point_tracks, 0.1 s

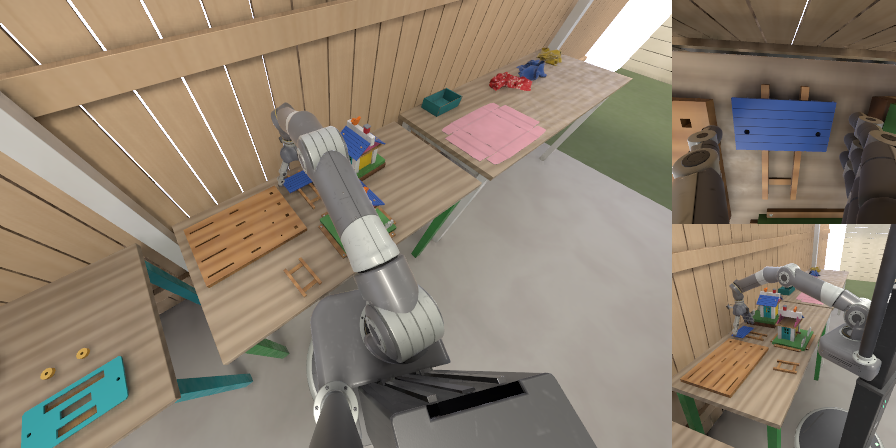R -174 -234 1043, 3 53 85, 81 -50 29, 152, tips 0 -96 174, 30 94 177, 0 94 176, -30 94 176. Base. Camera 813, 0 -54 -84
0: (292.8, 152.4, 0.941)
1: (281.2, 181.2, 1.018)
2: (313.2, 164.9, 1.068)
3: (0.000, -0.096, 0.174)
4: (0.030, 0.094, 0.177)
5: (0.000, 0.094, 0.176)
6: (-0.030, 0.094, 0.176)
base: (0.000, 0.000, 0.000)

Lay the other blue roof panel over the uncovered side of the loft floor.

0: (293.2, 153.2, 0.945)
1: (281.6, 181.8, 1.022)
2: (313.4, 165.6, 1.071)
3: (0.000, -0.095, 0.174)
4: (0.030, 0.093, 0.177)
5: (0.000, 0.093, 0.176)
6: (-0.030, 0.093, 0.177)
base: (0.000, 0.000, 0.001)
